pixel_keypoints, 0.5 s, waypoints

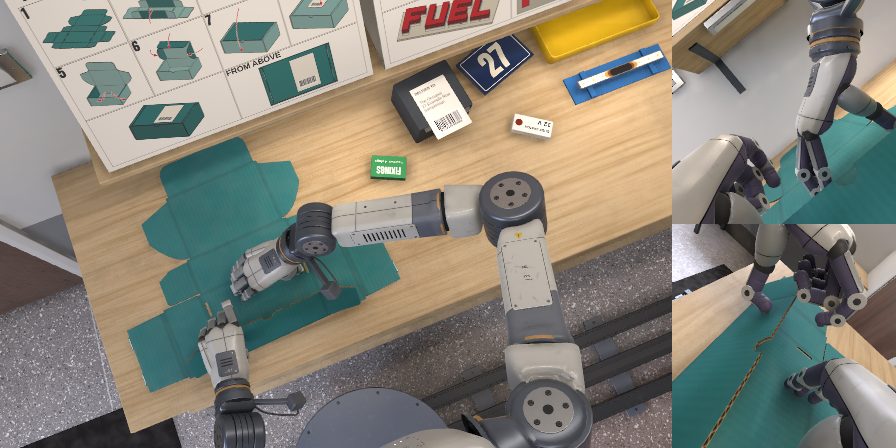R -125 111 1331, -2 24 97, -91 41 -12, 96, tips 17 -13 122, 21 106 124, 6 106 124, -13 107 122, -28 104 102. L -187 179 1267, -13 -32 94, 20 92 34, 33, tips 19 -11 108, 17 -75 108, 6 -44 74, -10 -40 66, -22 -40 60. Base. Camera 1332, -1 -24 -97

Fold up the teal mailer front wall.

R431574515463571512412607515t497505501i500500500m501498503r500500500l500500500 L401720491406681490402648490t500501497i500500500m500500500r500500500l500500499 B500500500
